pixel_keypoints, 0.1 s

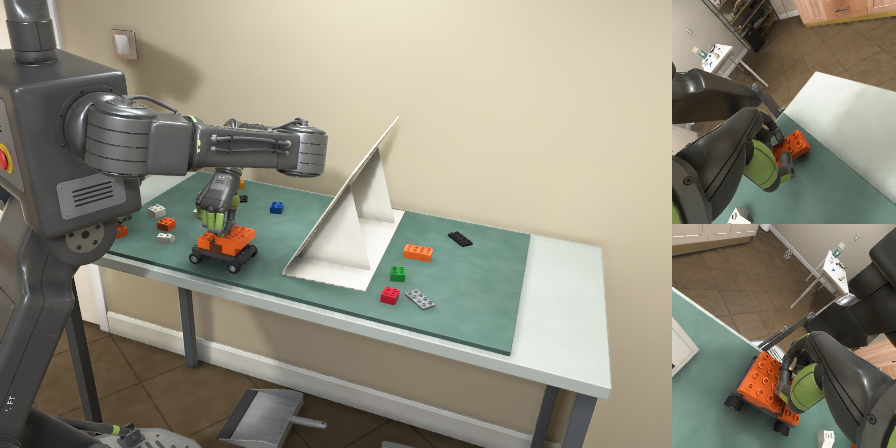R -244 26 1267, -4 89 45, -32 41 -85, 0, tips 18 40 105, 21 51 106, 7 44 71, -10 40 63, -21 39 57. L -541 9 1408, -4 89 46, 66 -32 68, 8, tips 18 -31 106, 18 -63 108, 7 -45 63, -10 -43 56, -22 -42 50. Base. Camera 693, 4 -89 -45

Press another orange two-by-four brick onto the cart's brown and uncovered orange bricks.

R386442501391514501387520501t501505498i500496498m500500498r500500498l500500498 L273437501284502499277506503t500492497i502508497m500500500r500500501l501500500 B500500500
